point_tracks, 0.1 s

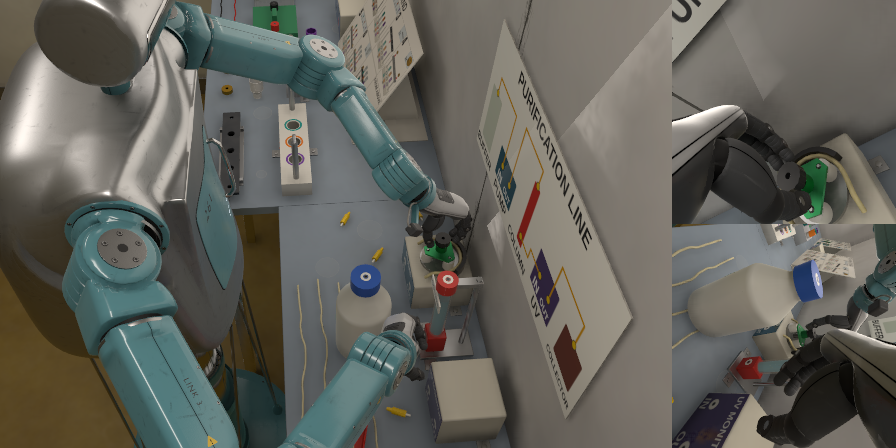R 131 219 1077, 46 57 68, 1 -77 64, 36, tips 15 21 125, 21 72 126, 4 71 125. L 207 28 1279, -1 65 76, -95 24 -21, 36, tips 15 -21 124, 21 -72 125, 4 -73 125. Base. Camera 1146, 1 -64 -77
0: (385.5, 323.5, 0.995)
1: (417.2, 373.7, 1.059)
2: (414.7, 342.9, 1.095)
3: (0.015, 0.021, 0.125)
4: (0.021, 0.072, 0.126)
5: (0.004, 0.071, 0.125)
10: (451.0, 195.5, 1.188)
11: (429.0, 241.3, 1.273)
12: (455.4, 234.2, 1.285)
13: (0.015, -0.021, 0.124)
14: (0.021, -0.072, 0.125)
15: (0.004, -0.073, 0.125)
base: (0.000, 0.000, 0.000)

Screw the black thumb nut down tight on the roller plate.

0: (385.7, 323.6, 0.995)
1: (417.3, 373.6, 1.059)
2: (414.8, 342.8, 1.095)
5: (0.004, 0.072, 0.125)
10: (451.5, 195.8, 1.187)
11: (434.2, 246.1, 1.266)
12: (451.2, 229.5, 1.293)
15: (0.005, -0.073, 0.126)
